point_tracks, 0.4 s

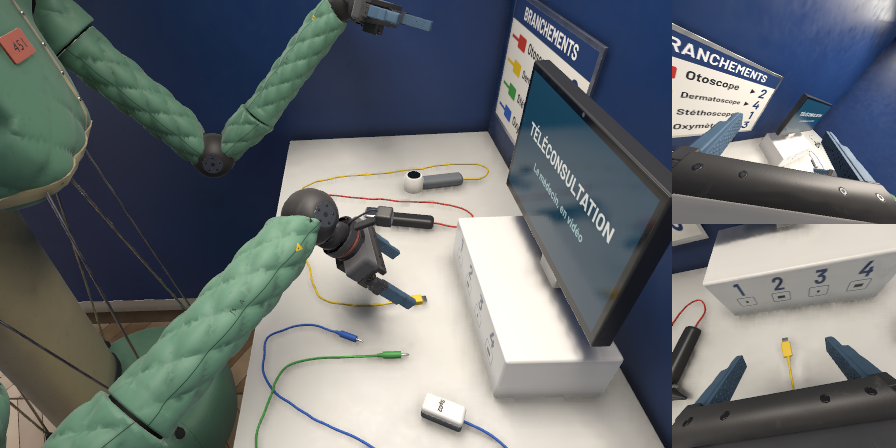R 111 90 758, 72 48 49, 11 63 -77, 110. L 157 -421 899, 69 48 -54, -68 20 -70, 110. Camera 635, -6 -77 -63
0: (349.9, 243.0, 0.699)
1: (390.4, 249.6, 0.808)
2: (406.9, 302.9, 0.708)
10: (368.0, 8.5, 0.963)
11: (391.9, 16.8, 0.853)
12: (426.9, 24.8, 0.945)

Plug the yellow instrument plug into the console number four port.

0: (352.0, 245.4, 0.704)
1: (394.3, 258.9, 0.798)
2: (405.7, 295.8, 0.728)
